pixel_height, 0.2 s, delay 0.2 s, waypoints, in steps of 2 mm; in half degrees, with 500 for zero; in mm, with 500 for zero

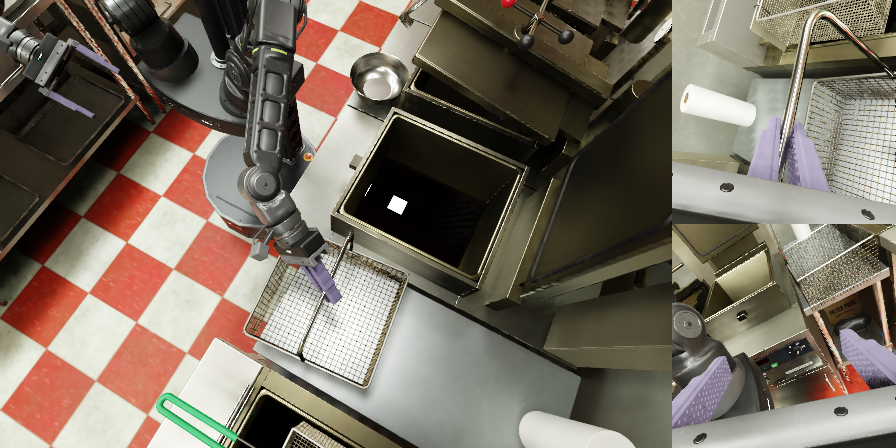R -554 744 594, 83 43 -35, -49 27 -83, 110. L -4 751 113, 49 58 -66, -58 77 25, 10. Camera 1919, 1 94 33, 100 -1 0

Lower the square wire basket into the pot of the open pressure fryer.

R102091588500500500500 L330293594500501499490
